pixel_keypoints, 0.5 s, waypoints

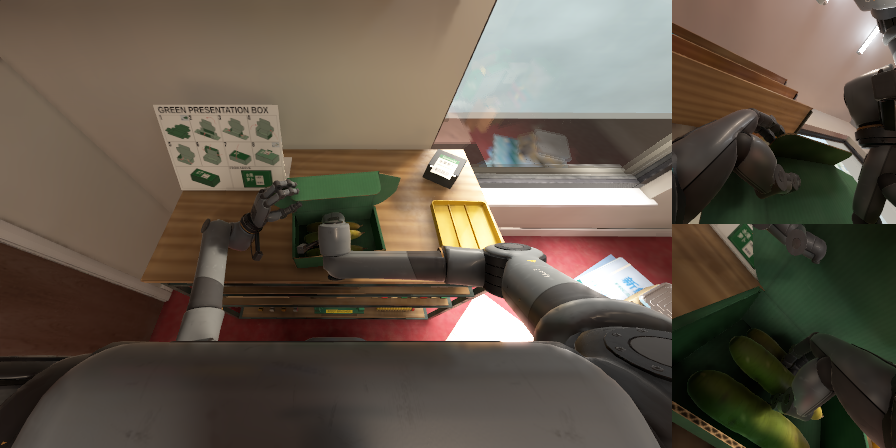R -8 40 739, 13 50 86, -12 -85 51, 30, tips 17 24 123, 26 70 124, 6 71 123, -15 69 121. L -113 -70 621, 91 -35 22, 1 54 84, 53, tips 17 -18 124, 27 -85 123, 6 -88 123, -13 -40 66. Base. Head 0 58. Camera 1490, 0 -53 -85

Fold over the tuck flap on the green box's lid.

R491488507497524509496510500t500519495i500493498m500492498r500497499 L419486539462475529459455548t500500500i499507501m500518499r500500501 B500500500 E501500
